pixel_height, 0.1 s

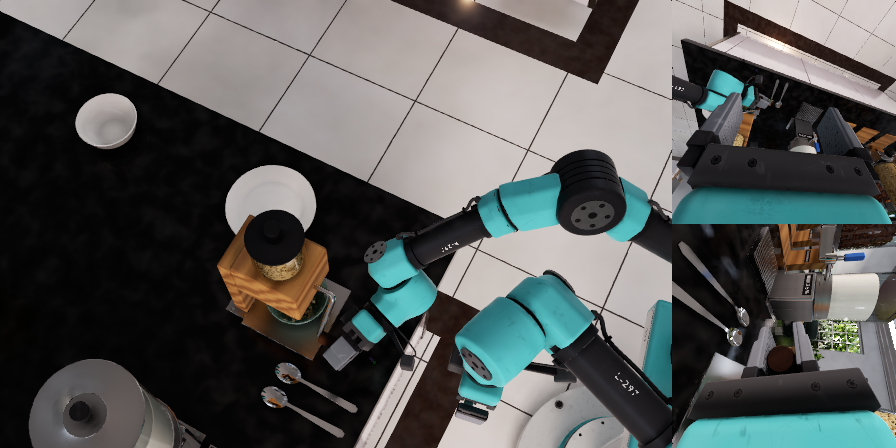R -58 1502 400, -74 24 -63, -12 -97 -22, 24. L 158 1158 275, 0 100 0, -32 0 -95, 94. Camera 1648, -3 91 41, 100 4 0

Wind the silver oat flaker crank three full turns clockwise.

R328362187501500499495 L478379490
